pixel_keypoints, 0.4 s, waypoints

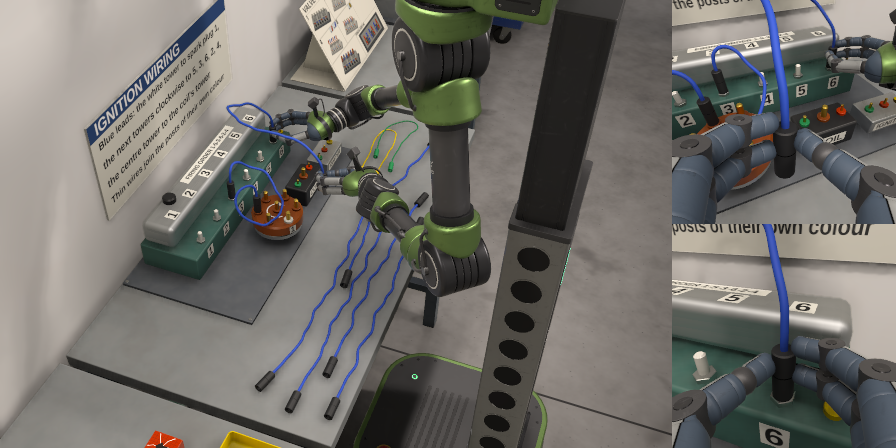R -156 -245 2185, -98 7 17, 6 -76 65, 10, tips 0 -14 144, 12 14 146, -12 12 146. L -23 -109 1954, -70 -14 70, 68 -40 61, 10, tips 0 15 145, 12 -12 146, -12 -12 146. Base. Camera 1420, 0 -73 -68

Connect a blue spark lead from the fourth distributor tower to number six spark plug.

R484351499439361501439353498t500527484i500479490m500477488 L527436501492426499486430502t500480491i500516492m500517492 B500500500
